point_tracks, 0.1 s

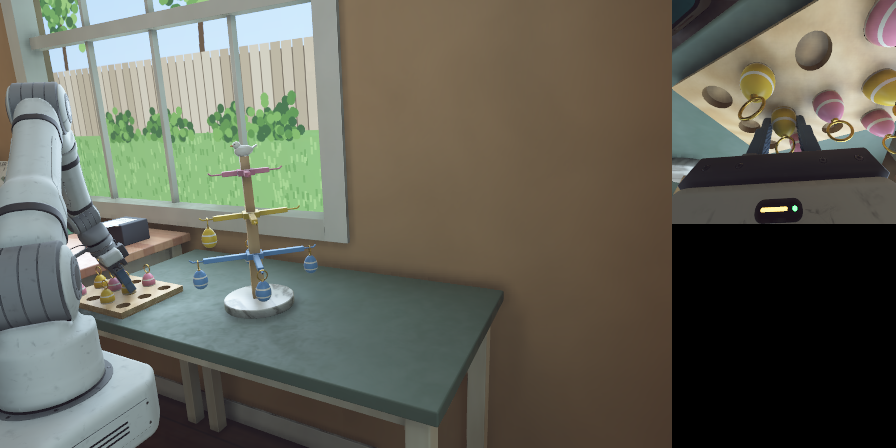R -571 169 1302, 33 83 45, -65 -15 75, 34. Camera 487, -5 -97 -24
0: (103.1, 249.4, 1.247)
1: (130.4, 287.0, 1.281)
2: (124.1, 282.1, 1.322)

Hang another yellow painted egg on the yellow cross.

0: (103.0, 242.8, 1.242)
1: (129.7, 280.7, 1.278)
2: (123.9, 276.5, 1.314)
